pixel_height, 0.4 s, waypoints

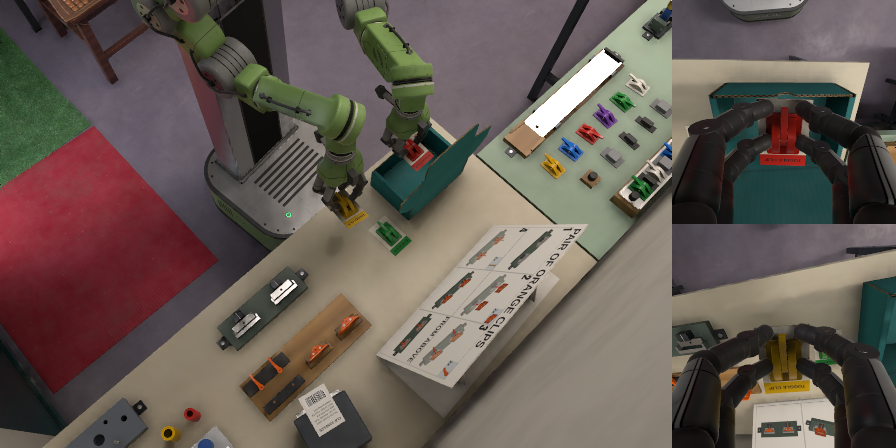R 18 1224 568, 0 99 -15, 83 8 55, 18, tips 18 -17 147, 18 17 146, -18 18 147, -18 -18 146. L 168 1232 709, 6 100 6, 73 -9 68, 18, tips 19 17 146, 18 -17 146, -18 -18 147, -18 18 147. Base. Camera 1364, 1 93 38, 100 -1 0

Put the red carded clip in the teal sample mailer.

R339194140500500500501t500500500i500500500m500490496r500510496 L405140132500500500501i500500500m500514495r500486495 B502517500
